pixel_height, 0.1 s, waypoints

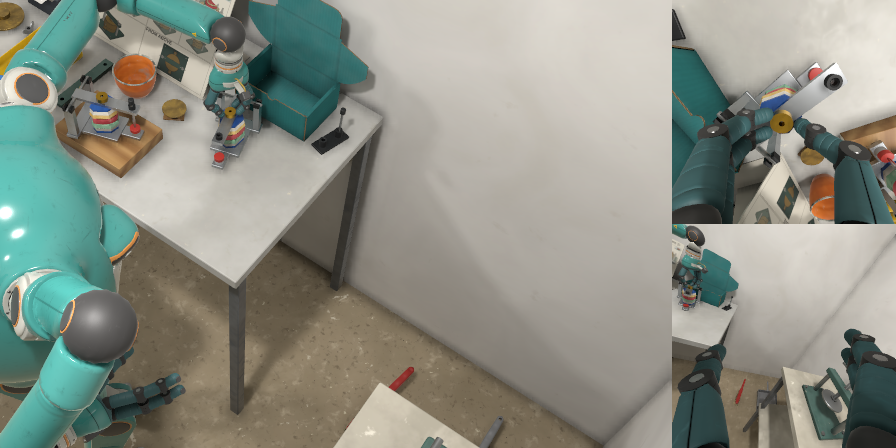R -173 1282 575, 73 9 67, 61 -52 -60, 126, tips 0 -75 146, 12 74 147, -12 74 147. L -100 1508 1321, 0 100 2, -86 1 -51, 23, tips 0 20 145, 12 -20 146, -12 -20 146. Base. Camera 1629, 8 83 56, 100 -10 0

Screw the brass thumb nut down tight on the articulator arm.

R148368347499500501500 L229109120500418500499t500500500i500500500m500500500 B500500500
